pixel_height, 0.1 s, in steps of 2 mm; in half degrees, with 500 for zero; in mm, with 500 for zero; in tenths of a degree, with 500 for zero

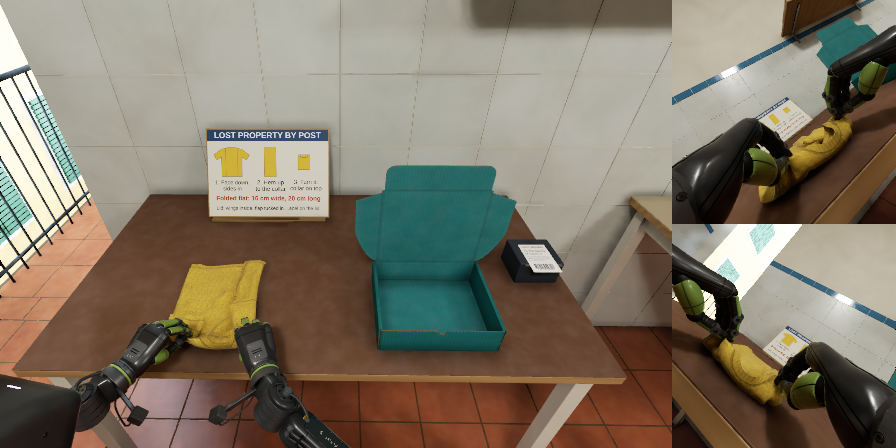R -219 725 532, -32 66 68, -27 -75 60, 0, tips 15 51 120, 22 53 125, 5 57 125, -12 50 122, -28 52 109. L -357 724 530, 34 67 67, -30 75 -60, 0, tips 14 -50 120, 21 -57 125, 4 -58 126, -13 -51 122, -28 -53 109. Base. Camera 1572, 0 60 80, 100 1 0

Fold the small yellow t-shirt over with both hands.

R243335427507501503500t506529479i498480489m500486493l500501500 L183336428508499497500t508471480i499524488m501515493r500499500l500500500 B500500500
